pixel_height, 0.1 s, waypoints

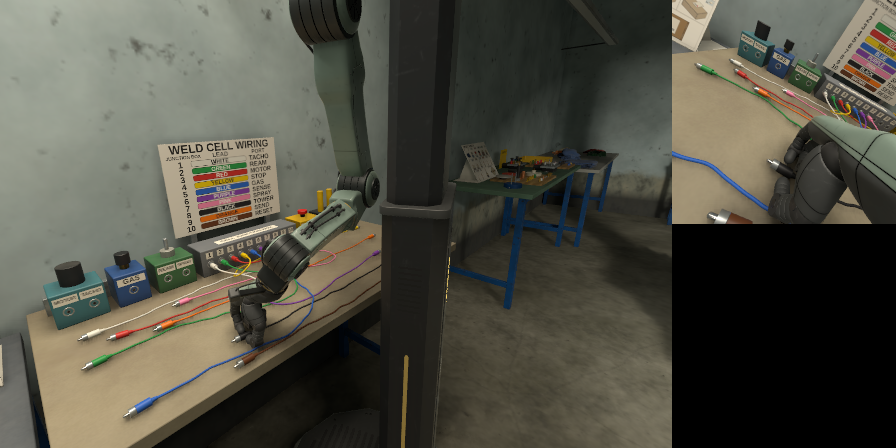R -216 461 617, -11 99 -9, -63 0 78, 12, tips 22 34 128, 24 78 130, 8 53 90, -13 48 79. Base. Camera 458, -1 30 95, 100 3 0

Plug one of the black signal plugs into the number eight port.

R246339000500502500493t500505501i500494501m500500500r500500500 B500500500
